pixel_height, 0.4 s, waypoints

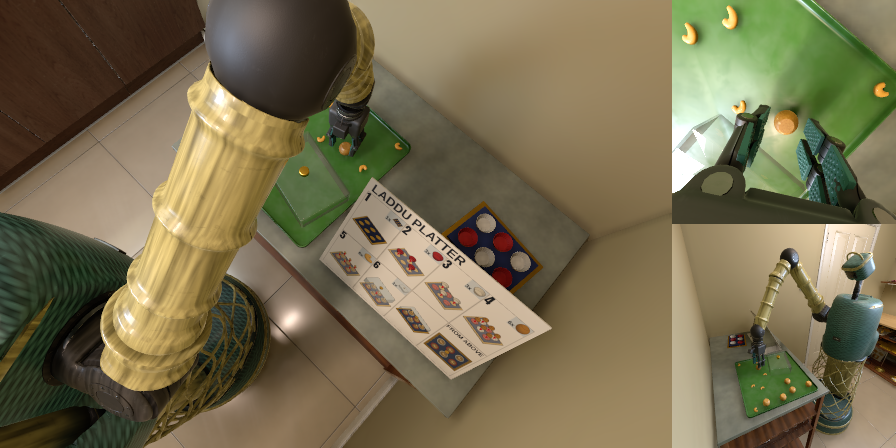R 61 866 482, 0 100 1, 88 0 -48, 47. Base. Camera 930, 4 96 28, 100 -4 0

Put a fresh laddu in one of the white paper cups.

R345145033500500500500 B500500500
